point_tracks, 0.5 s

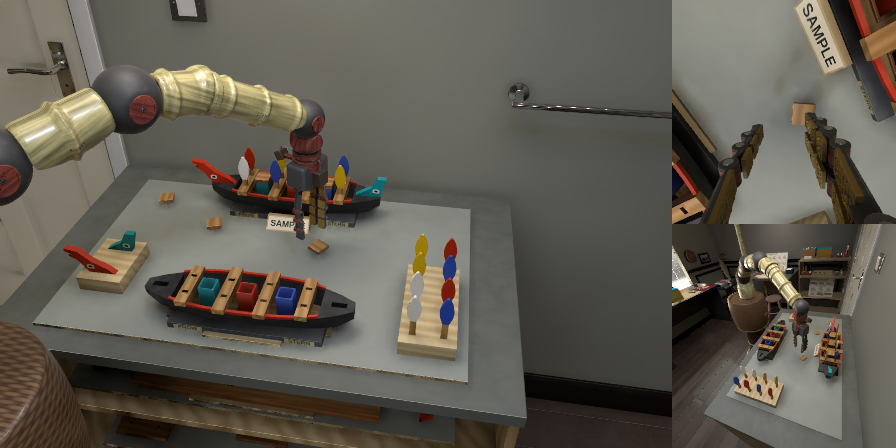R -64 2 1449, 0 82 58, 60 -46 66, 54. Base. Camera 966, -1 -81 -59
0: (306.8, 180.8, 1.380)
1: (298.3, 231.2, 1.425)
2: (317.7, 216.9, 1.473)
base: (0.000, 0.000, 0.000)

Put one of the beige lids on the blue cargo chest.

0: (314.6, 190.1, 1.427)
1: (305.4, 237.8, 1.475)
2: (326.1, 224.5, 1.519)
